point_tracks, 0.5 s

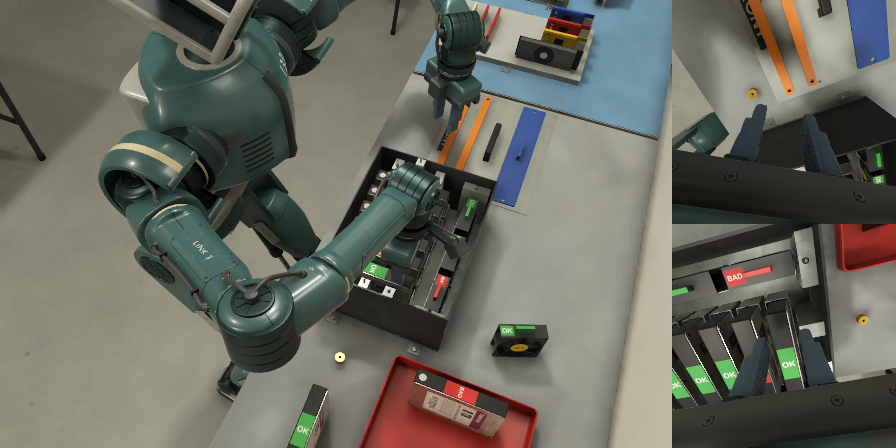R 111 74 1011, 1 59 81, -39 75 -54, 32. L 220 -211 1205, 1 59 81, 53 68 -51, 36. Base. Camera 1017, -1 -58 -81
0: (406.8, 225.1, 0.914)
1: (405.8, 255.0, 1.025)
2: (395.6, 279.1, 0.998)
10: (453.4, 70.3, 1.108)
11: (453.3, 126.3, 1.191)
12: (436.1, 109.8, 1.219)
base: (0.000, 0.000, 0.000)

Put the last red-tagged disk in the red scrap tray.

0: (387.7, 193.9, 0.951)
1: (388.5, 225.7, 1.063)
2: (378.1, 248.3, 1.035)
10: (474.2, 40.6, 1.174)
11: (476.9, 91.2, 1.264)
12: (451.5, 84.0, 1.278)
